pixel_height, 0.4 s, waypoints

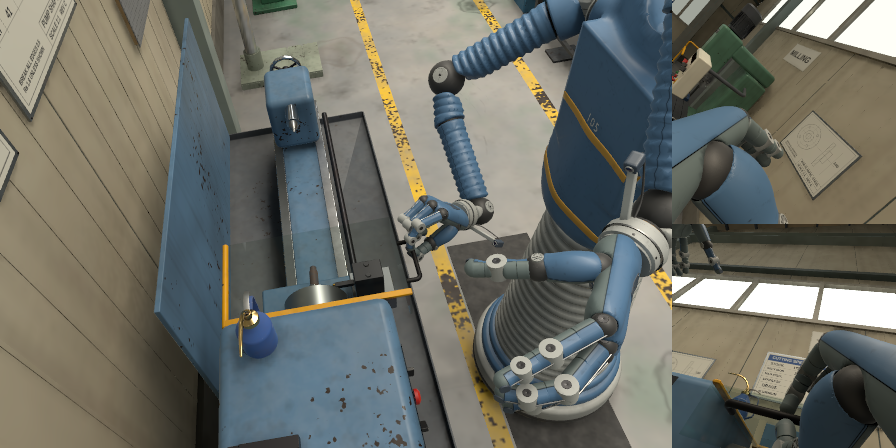R 66 1097 809, -77 18 -61, -21 -98 -3, 0, tips 30 57 175, 33 89 178, 11 69 117, -18 65 104. L 144 636 345, -98 18 -5, -3 9 100, 154, tips 26 17 196, 37 -167 199, 7 -168 200, -22 -169 194. Camera 1316, -8 76 64, 99 11 0

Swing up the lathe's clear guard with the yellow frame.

R407243246500500497500t502514494i503484492m500500492r500501492 L493319679500500500500
